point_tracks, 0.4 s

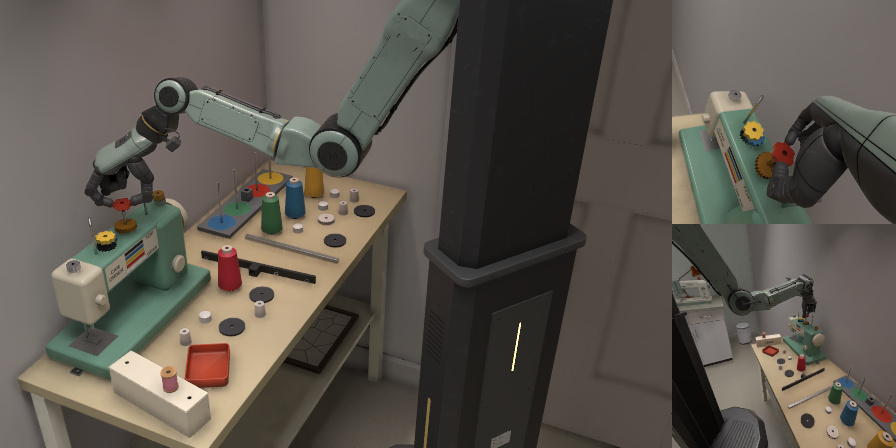R -439 -38 1594, -5 85 52, -98 6 -19, 18, tips 22 30 129, 23 81 131, 8 54 76, -14 52 67. Base. Camera 1102, 0 -84 -54
0: (115.8, 152.2, 1.531)
1: (131.0, 204.2, 1.598)
2: (111.8, 205.2, 1.590)
3: (0.022, 0.030, 0.129)
4: (0.023, 0.081, 0.131)
5: (0.008, 0.054, 0.076)
6: (-0.014, 0.052, 0.067)
base: (0.000, 0.000, 0.000)

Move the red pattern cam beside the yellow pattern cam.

0: (103.8, 153.0, 1.500)
1: (115.7, 206.3, 1.564)
2: (104.1, 206.2, 1.562)
3: (0.023, 0.039, 0.126)
4: (0.024, 0.073, 0.128)
5: (0.008, 0.055, 0.076)
base: (0.000, 0.000, 0.001)
